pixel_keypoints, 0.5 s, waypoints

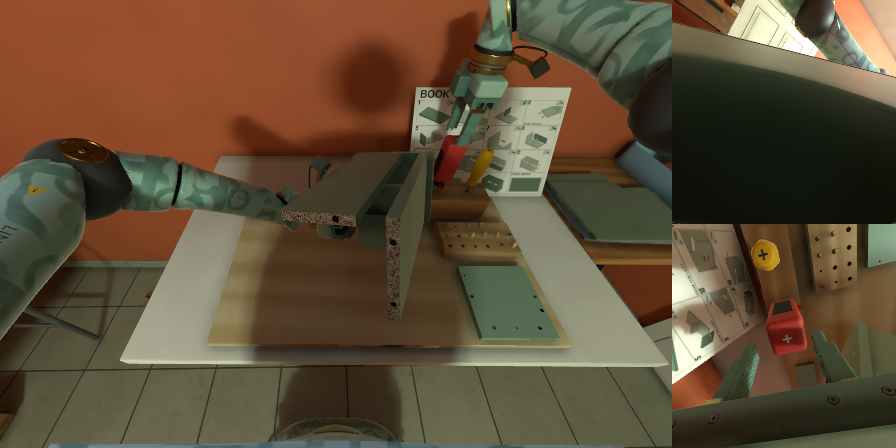R 263 -200 547, -2 63 77, -2 77 -63, 60. L 97 -13 419, 92 8 -39, -38 46 -80, 15. Base. Head 0 50. Camera 556, 0 -64 -77

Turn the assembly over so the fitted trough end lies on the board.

R646268498 L485475488551480523553478502 B500500500
